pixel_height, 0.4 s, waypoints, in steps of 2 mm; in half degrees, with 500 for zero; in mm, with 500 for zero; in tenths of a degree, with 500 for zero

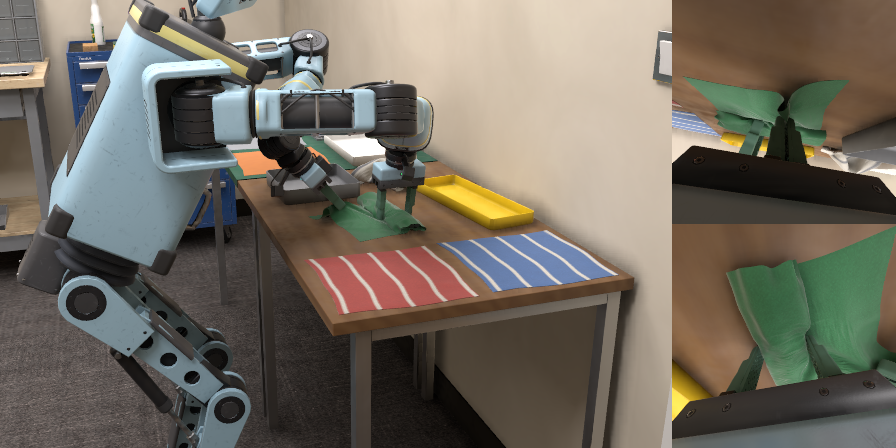R 127 582 1698, -8 99 12, -93 -3 -36, 59. L -2 558 1700, 62 76 19, -30 1 95, 2. Base. Camera 1381, 0 34 94, 100 1 0

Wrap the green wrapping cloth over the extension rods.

R394212399499501501490 L339197418500500500498 B500500500
